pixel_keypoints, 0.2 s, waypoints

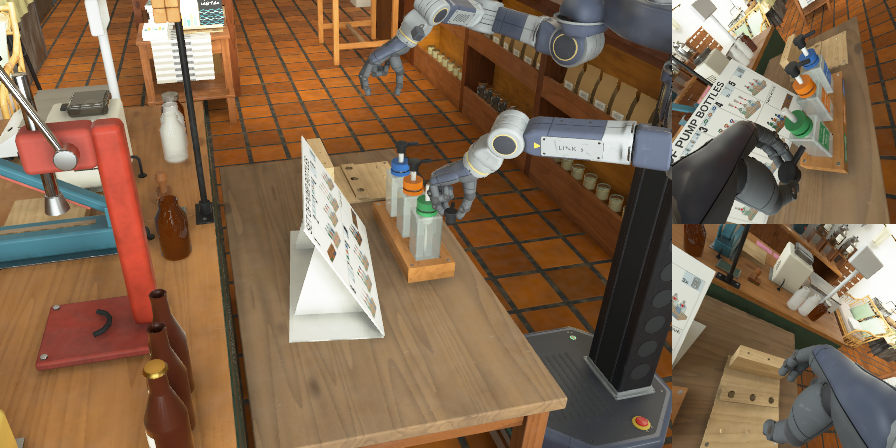R 121 -347 1651, 2 85 52, -99 -6 14, 59, tips 15 10 125, 24 84 125, 6 84 125, -10 40 66, -21 39 59. L 239 -28 1318, 2 85 52, 73 35 -59, 22, tips 16 -28 124, 24 -65 125, 7 -66 125, -10 -42 56, -22 -42 51. Base. Camera 861, -2 -85 -52

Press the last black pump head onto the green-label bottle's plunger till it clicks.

R546230500562300500529298501t500500500i500500500m500501500r500500500l501500499 L611373509611456511603448507t501485496i499507498m500508497r500500501l500500500 B500500500
